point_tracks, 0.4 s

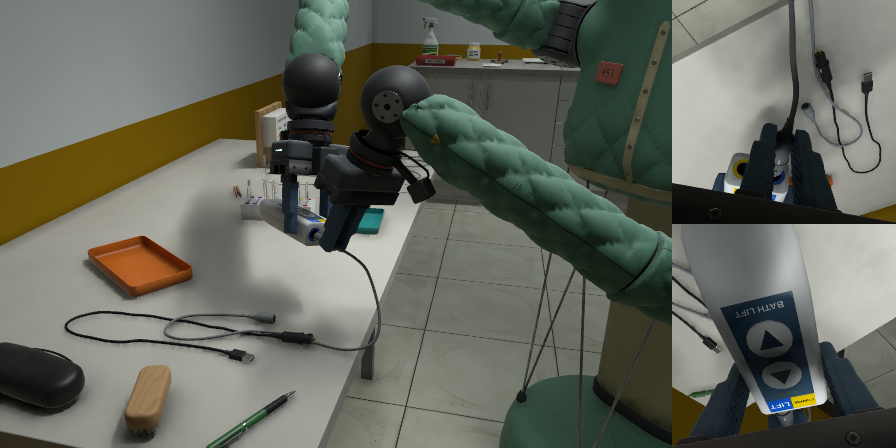R -41 2 880, -3 100 4, 75 -1 66, 55. L -2 24 817, -36 83 42, -75 0 -66, 14. Camera 444, 0 -93 -36
0: (309.5, 142.9, 0.875)
1: (287.1, 224.4, 0.856)
2: (326.6, 223.9, 0.905)
10: (367.2, 164.1, 0.766)
11: (324.2, 240.5, 0.805)
12: (342.6, 239.9, 0.828)

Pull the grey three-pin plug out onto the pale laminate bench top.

0: (309.1, 141.5, 0.876)
1: (289.1, 222.9, 0.861)
2: (323.3, 222.6, 0.903)
10: (376.9, 167.1, 0.753)
11: (336.8, 244.8, 0.797)
12: (347.8, 244.4, 0.810)
